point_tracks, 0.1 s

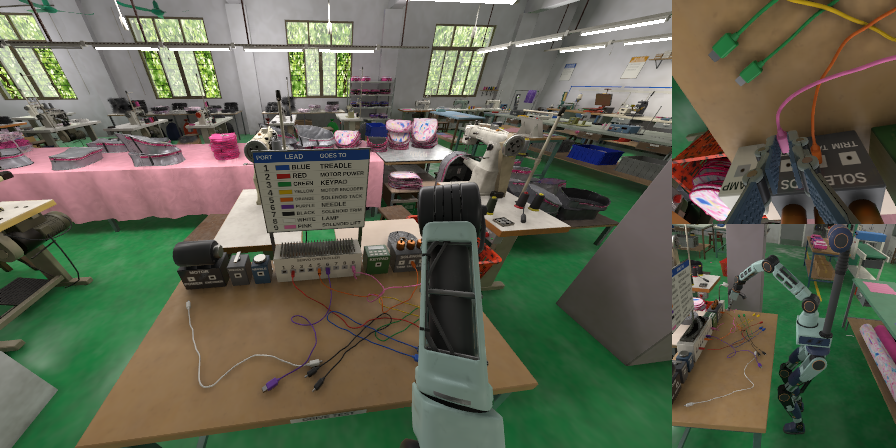R 373 175 911, 10 59 80, -98 18 -1, 13. Base. Head -6 32. Camera 724, 0 -85 -53
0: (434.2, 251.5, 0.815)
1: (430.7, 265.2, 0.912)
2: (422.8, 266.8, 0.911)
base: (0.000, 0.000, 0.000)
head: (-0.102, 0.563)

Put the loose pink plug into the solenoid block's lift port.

0: (433.9, 249.9, 0.823)
1: (428.8, 264.0, 0.919)
2: (424.1, 264.9, 0.919)
head: (-0.101, 0.561)
